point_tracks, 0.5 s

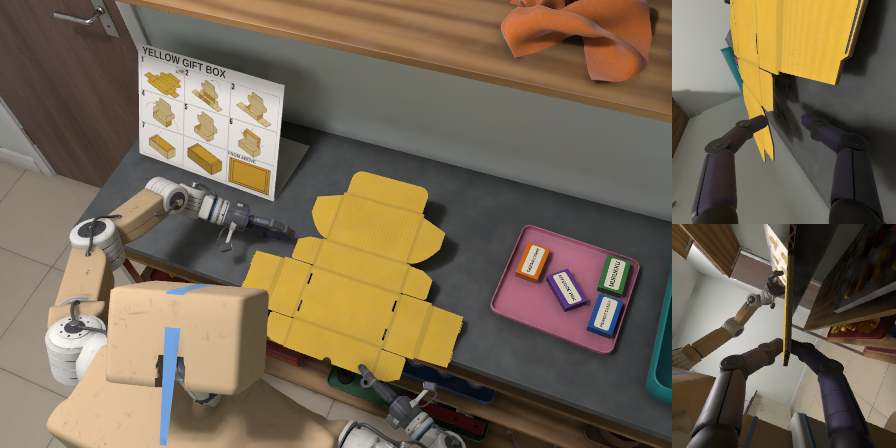R 61 313 1504, -68 -64 34, 24 25 94, 0, tips 0 -6 144, 0 6 146. L -115 24 1634, 93 32 15, -23 21 95, 38, tips 0 28 146, 0 -27 146. Base. Camera 1397, -11 -55 -83
0: (403.7, 410.2, 1.462)
1: (362.6, 368.8, 1.494)
2: (364.5, 369.3, 1.513)
3: (0.000, -0.006, 0.144)
4: (0.000, 0.006, 0.146)
10: (236.5, 216.6, 1.616)
11: (283.7, 235.8, 1.662)
12: (287.7, 230.9, 1.607)
13: (0.000, 0.028, 0.146)
14: (0.000, -0.027, 0.146)
base: (0.000, 0.000, 0.000)

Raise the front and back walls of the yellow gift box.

0: (403.5, 410.4, 1.466)
1: (362.5, 369.0, 1.496)
2: (364.4, 369.3, 1.515)
3: (0.000, 0.022, 0.125)
4: (0.000, -0.035, 0.112)
10: (242.3, 216.6, 1.613)
11: (289.6, 237.1, 1.652)
12: (292.7, 232.9, 1.601)
13: (0.000, 0.023, 0.146)
14: (0.000, -0.023, 0.146)
